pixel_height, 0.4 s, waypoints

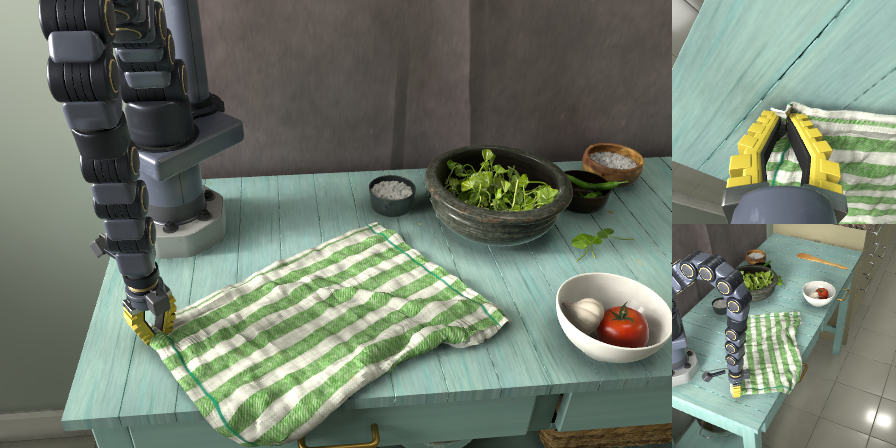R -253 652 655, -1 100 7, 75 -4 67, 0. Camera 669, 0 58 81, 100 0 0

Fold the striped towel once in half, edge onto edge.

R144323023500500500500
